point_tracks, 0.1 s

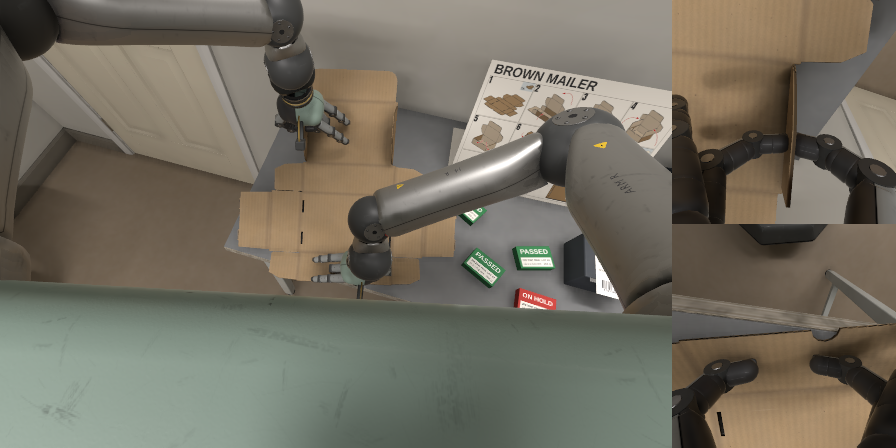R 54 116 764, -1 25 97, -100 -5 0, 41, tips 0 -30 128, 23 103 129, 0 29 130, -23 103 129. L -66 -214 722, 3 15 99, -100 -4 4, 0, tips 0 14 129, 23 -88 141, 0 -3 129, -23 -89 140. Base. Head 3 66. Camera 748, 0 -41 -91
0: (362.1, 265.0, 0.648)
1: (370.0, 271.5, 0.764)
2: (344.7, 270.2, 0.764)
3: (0.000, -0.030, 0.128)
4: (0.023, 0.103, 0.129)
5: (0.000, 0.029, 0.130)
6: (-0.023, 0.103, 0.129)
10: (298.6, 101.2, 0.603)
11: (301.7, 129.2, 0.722)
12: (310.5, 129.5, 0.721)
13: (0.000, 0.014, 0.129)
14: (0.023, -0.088, 0.141)
15: (0.000, -0.003, 0.129)
16: (-0.023, -0.089, 0.140)
base: (0.000, 0.000, 0.000)
head: (0.054, 1.144)

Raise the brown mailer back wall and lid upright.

0: (363.0, 265.9, 0.656)
1: (370.3, 272.1, 0.772)
2: (345.4, 270.8, 0.772)
3: (0.000, -0.032, 0.133)
5: (0.000, 0.027, 0.131)
6: (-0.023, 0.102, 0.129)
10: (295.3, 102.9, 0.564)
11: (299.2, 131.3, 0.683)
12: (308.4, 131.6, 0.683)
13: (0.000, 0.009, 0.126)
14: (0.023, -0.088, 0.140)
15: (0.000, 0.004, 0.125)
16: (-0.023, -0.086, 0.141)
head: (0.052, 1.141)
